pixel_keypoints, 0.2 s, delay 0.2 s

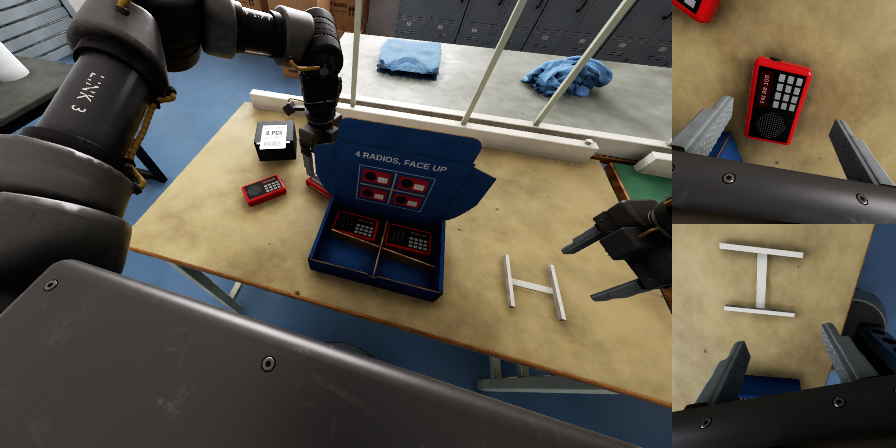R 414 77 401, -1 55 83, 6 83 -55, 72. L -36 -173 671, 0 56 83, 63 -64 44, 96. Base. Head 17 56. Camera 547, 0 -56 -83

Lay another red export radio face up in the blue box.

R832511501 L483376568497412556471444560 B500500500
